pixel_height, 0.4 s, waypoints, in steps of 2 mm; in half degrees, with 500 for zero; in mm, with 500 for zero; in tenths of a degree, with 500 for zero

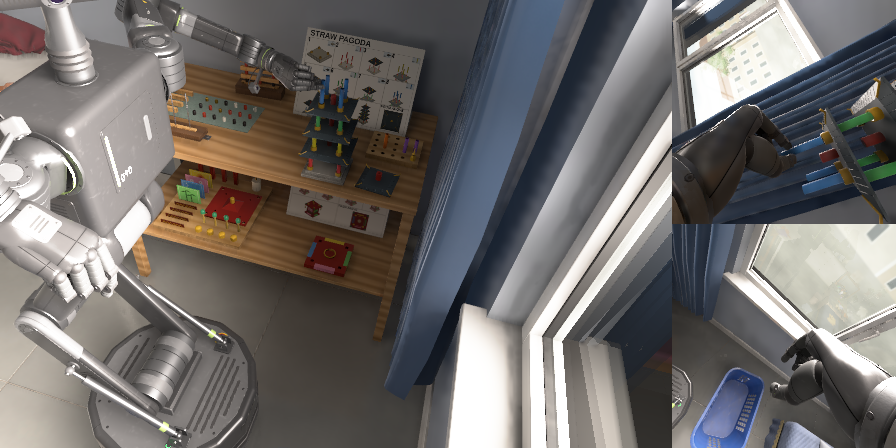R -281 527 397, 1 100 -1, 99 -1 -16, 23, tips 15 20 125, 15 73 125, 7 44 74, -10 40 66, -22 39 59. L 11 687 1241, 98 20 10, -11 8 99, 4, tips 15 -28 125, 17 -49 125, 6 -45 64, -10 -42 57, -22 -41 52. Base. Camera 1757, 6 70 71, 100 -8 0

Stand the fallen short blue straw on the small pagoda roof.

R085284615500500500501t500500500i500500500m500500500r500500500l500500500 L319086533500500500496t501490498i501507498m500500500r500500500l500500500 B500500500
